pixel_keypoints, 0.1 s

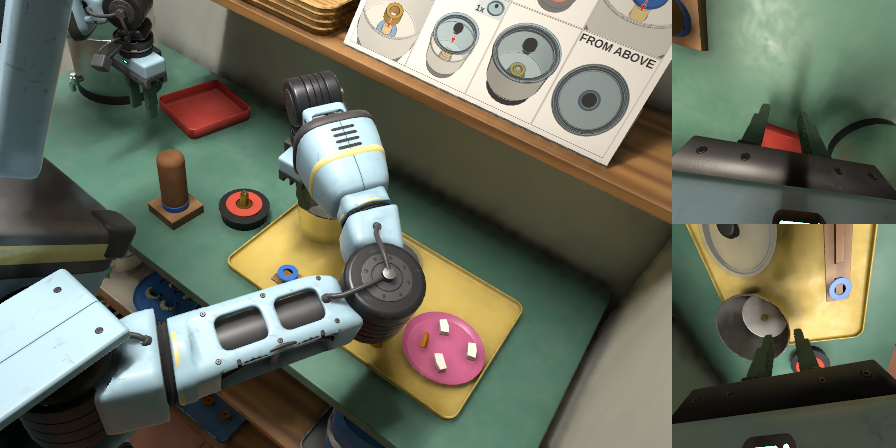R -42 -48 958, -4 63 78, -59 61 -53, 28. L -380 -233 1099, -12 70 71, -77 -52 38, 40. Base. Camera 1505, 12 -70 -71

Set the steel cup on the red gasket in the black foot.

R474403523482464520465488521 L300240500 B500500500
